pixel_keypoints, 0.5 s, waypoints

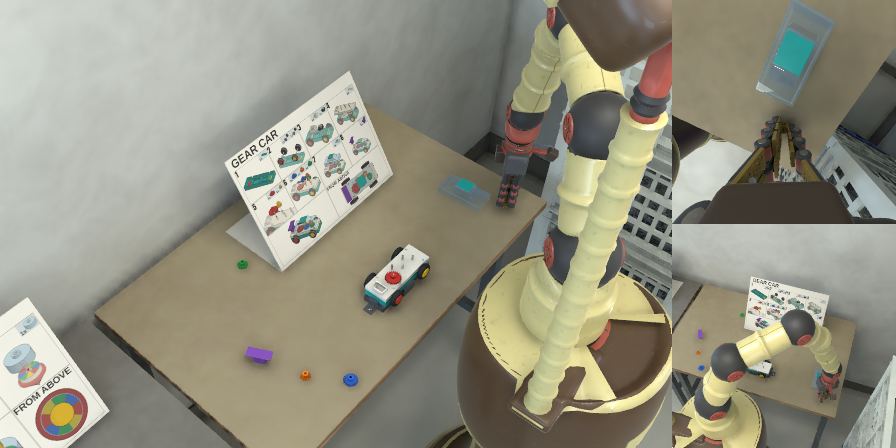R 424 -65 1936, 1 67 75, 17 -73 66, 9. Base. Camera 1446, -1 -66 -75

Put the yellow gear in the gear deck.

R676390480668449482668440479 B500500500
